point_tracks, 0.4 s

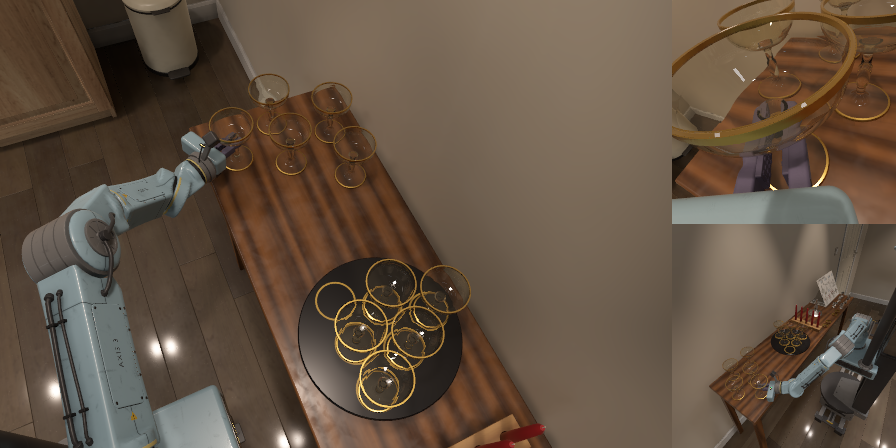R -220 -179 1109, 60 -61 51, 78 57 -25, 9. Camera 980, 6 -48 -88
0: (193.7, 171.8, 1.048)
1: (229.7, 137.7, 1.112)
2: (239.4, 144.6, 1.105)

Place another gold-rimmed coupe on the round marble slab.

0: (204.2, 198.0, 1.002)
1: (250.6, 167.6, 1.059)
2: (256.4, 173.9, 1.053)
